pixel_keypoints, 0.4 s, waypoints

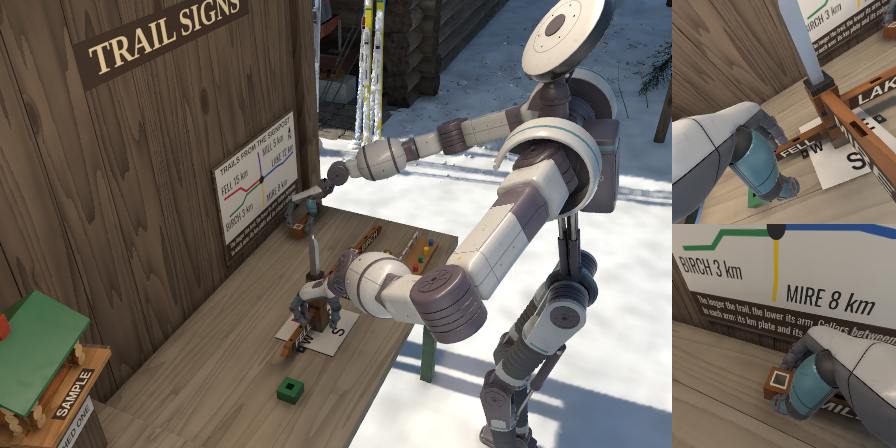R -138 10 2336, -15 98 13, -93 -18 31, 38, tips 22 28 153, 29 86 154, 6 87 155. L -49 269 1748, 2 83 56, 93 18 -31, 63, tips 22 -16 153, 30 -99 155, 6 -99 155. Base. Camera 1347, -3 -83 -56

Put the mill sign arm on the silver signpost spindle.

R461434432468484435456485428t502530492i500480495m500489497 L480592500494646501469637499t500500500i500500500m500500500 B500500500
